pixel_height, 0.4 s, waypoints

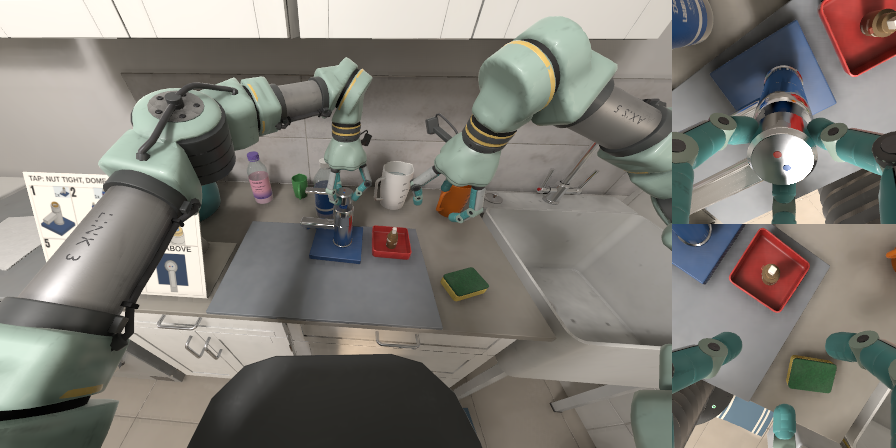R 209 270 366, 0 95 31, 100 1 -2, 66, tips 0 -41 146, 35 21 146, -35 21 146. L 21 332 472, 0 100 0, 99 0 -13, 38, tips 0 27 146, 25 -14 146, -23 -13 146. Base. Head -1 42. Camera 529, 0 68 74, 100 0 0

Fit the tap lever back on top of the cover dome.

R438199260t500500500i500500500m500500500 L343195197500500500485t500469484i464525472m535522473 B500499500
